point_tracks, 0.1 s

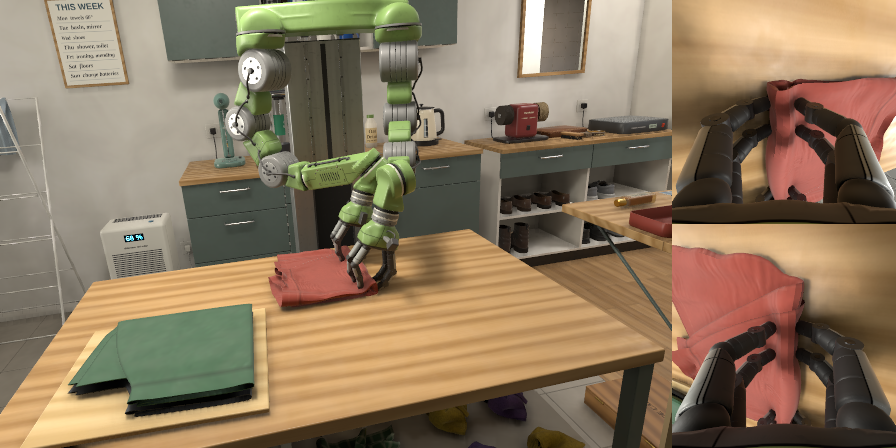R 31 85 1237, -24 94 23, 93 16 32, 20, tips 18 -16 147, 18 20 147, -18 22 147, -18 -19 147. L 72 136 1075, -25 94 23, -94 -18 -29, 25, tips 18 19 147, 18 -22 146, -18 -22 147, -18 22 147. Base. Camera 488, -7 -95 -31
0: (357.1, 212.4, 1.209)
1: (339.4, 252.8, 1.231)
2: (352.9, 254.8, 1.244)
3: (0.018, -0.016, 0.147)
4: (0.018, 0.020, 0.147)
5: (-0.018, 0.022, 0.147)
6: (-0.018, -0.019, 0.147)
10: (379.0, 233.1, 1.047)
11: (356.6, 278.8, 1.068)
12: (373.9, 281.4, 1.081)
13: (0.018, 0.019, 0.147)
14: (0.018, -0.022, 0.146)
15: (-0.018, -0.022, 0.147)
16: (-0.018, 0.022, 0.147)
base: (0.000, 0.000, 0.000)

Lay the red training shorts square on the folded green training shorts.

0: (356.9, 214.2, 1.212)
1: (340.9, 254.4, 1.236)
2: (347.8, 255.7, 1.243)
3: (0.018, -0.009, 0.146)
4: (0.018, 0.014, 0.146)
5: (-0.018, 0.015, 0.146)
6: (-0.018, -0.011, 0.146)
10: (378.6, 234.6, 1.048)
11: (356.8, 280.0, 1.070)
12: (370.4, 282.5, 1.080)
13: (0.018, 0.012, 0.146)
14: (0.018, -0.018, 0.146)
15: (-0.018, -0.017, 0.147)
16: (-0.018, 0.016, 0.146)
